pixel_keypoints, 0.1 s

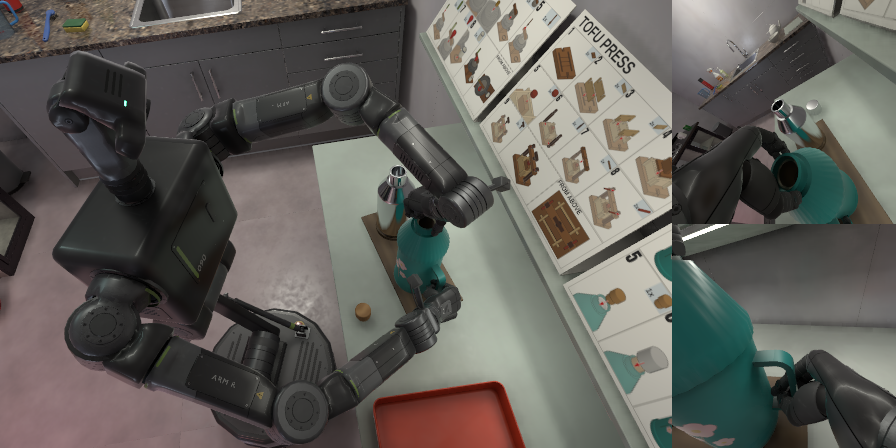R 252 162 1032, -8 -15 98, 98 -18 5, 0, tips 15 47 120, 26 50 125, 4 47 125, -10 42 60, -22 40 55. L 208 -7 915, 6 58 82, 42 72 -54, 48, tips 15 -14 124, 24 -76 125, 6 -77 125, -10 -43 56, -22 -42 51. Base. Camera 1849, -7 -57 -82

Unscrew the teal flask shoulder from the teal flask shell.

R612616501592593500600591500t496498500i498497499m500501500r500500500l500500499 L596443499595506503583481495t503475495i498512498m500512497r500500500l501500500 B500500500
